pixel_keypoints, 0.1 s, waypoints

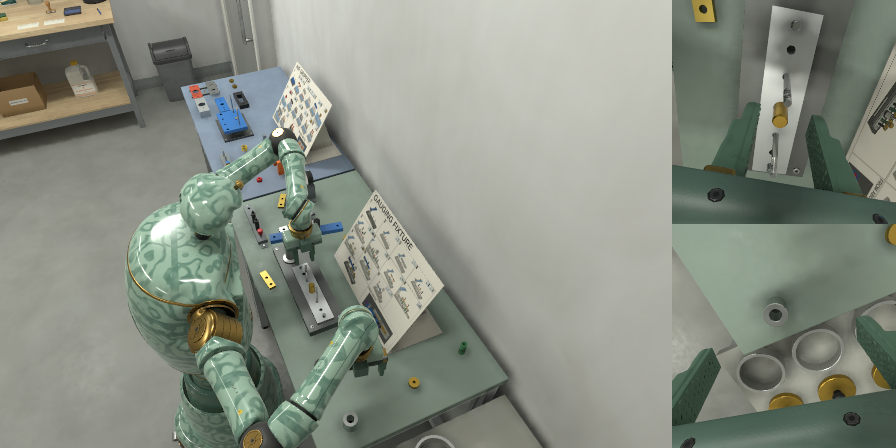R 50 363 1102, 2 71 71, 98 -15 13, 110. L -99 109 1436, 2 72 70, 94 -25 23, 38. Base. Camera 1252, -2 -70 -71

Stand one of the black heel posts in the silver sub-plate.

R520685500493731499545714500 L452465515464504514447510515 B500500500
